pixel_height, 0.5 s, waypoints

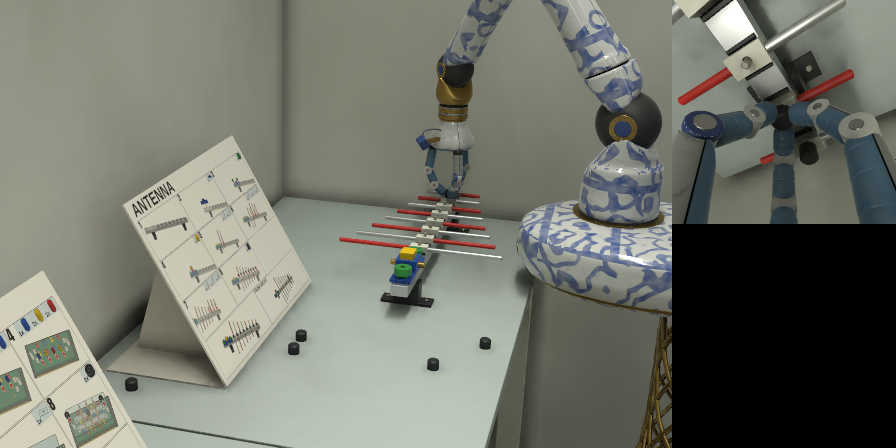R 246 623 2027, 1 100 0, -23 0 97, 11, tips 0 -15 146, 11 6 145, -12 7 146. Base. Camera 713, 1 33 94, 100 -2 0

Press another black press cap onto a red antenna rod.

R448192082500500500501t500522487i474486481m527485480 B500500500
